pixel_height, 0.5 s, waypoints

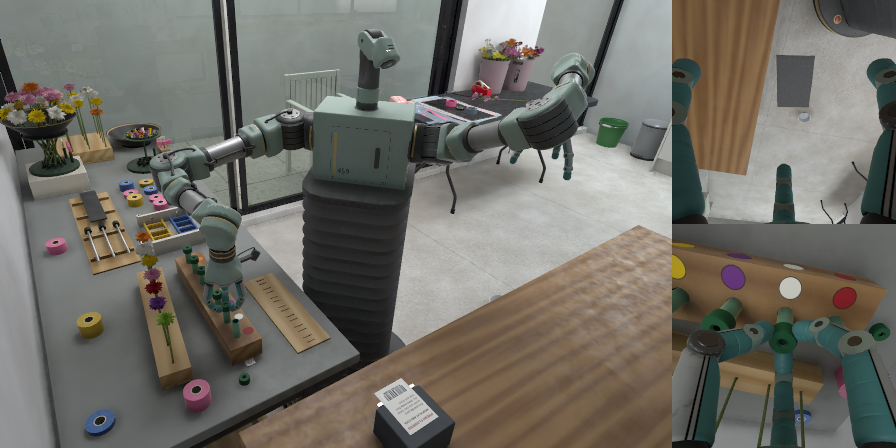R -244 751 851, -4 100 2, 24 3 -97, 19, tips 0 -18 146, 15 8 146, -15 8 145. L 589 453 1128, 0 100 0, -98 0 20, 142, tips 0 82 147, 71 -41 147, -71 -41 147. Base. Camera 858, 2 51 86, 100 -4 0

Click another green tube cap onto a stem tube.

R226310085500500500485t500526484i470482477m527483478 L544162405 B500500500
